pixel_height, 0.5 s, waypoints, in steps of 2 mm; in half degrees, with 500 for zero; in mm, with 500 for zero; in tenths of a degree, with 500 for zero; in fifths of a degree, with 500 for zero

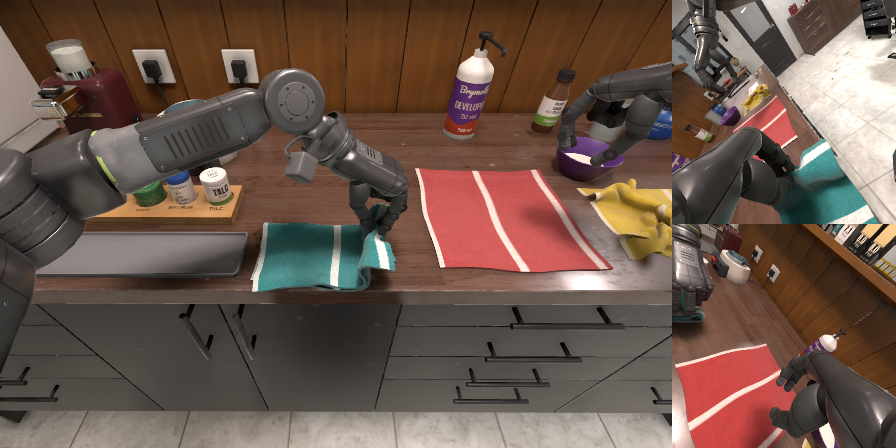R 354 241 402, -5 100 8, -49 -10 86, 29, tips 15 25 124, 24 69 125, 6 69 125, -10 40 66, -21 39 59. L 65 343 351, 8 100 0, -100 8 2, 1, tips 13 -36 124, 22 -52 125, 3 -51 125, -10 -43 56, -22 -42 51. Base. Head 0 39. Camera 1333, 0 70 72, 100 0 0

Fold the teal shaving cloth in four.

R583148546500500500501t500499500r500500500l501500500 L362217502500500475499t505470487i498515493m502512493r500500500l501501501 B500500500
